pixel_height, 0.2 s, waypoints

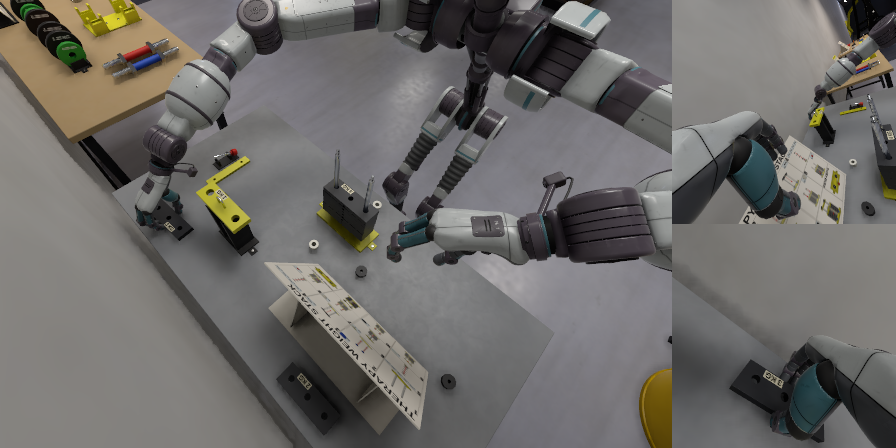R -512 861 509, -2 100 -1, -64 -2 -77, 49, tips 21 22 153, 29 91 154, 5 92 154. L 167 498 230, -30 95 4, 95 30 -10, 66, tips 22 -15 153, 30 -101 154, 5 -102 155. Base. Camera 881, 3 87 50, 100 -3 0

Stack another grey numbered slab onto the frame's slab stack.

R163212045500500500485t503536490i500475494m501487496 L420252384500501500500t500501500i500500500m500501500 B501500500
